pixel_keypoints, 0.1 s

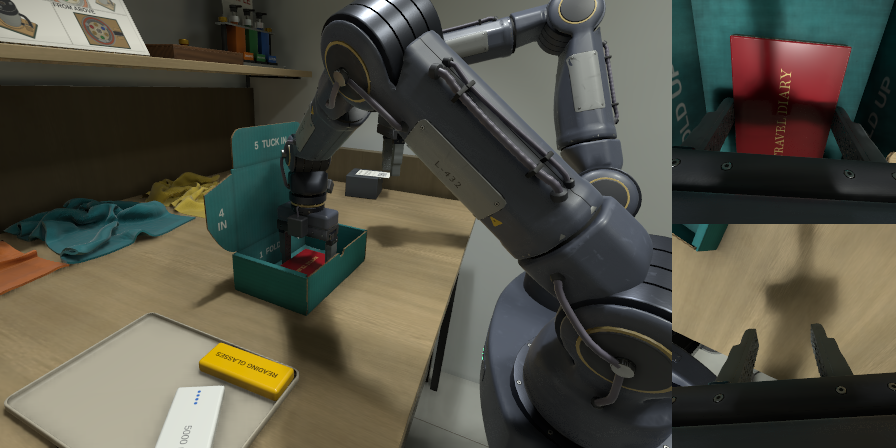R 127 -130 842, -4 93 36, -20 -36 91, 50. L -58 82 725, -4 93 36, 88 20 -42, 89. Base. Camera 363, 4 -93 -36

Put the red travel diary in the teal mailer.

R559335500557419504548410496 L471479502492573505450554499 B500500500
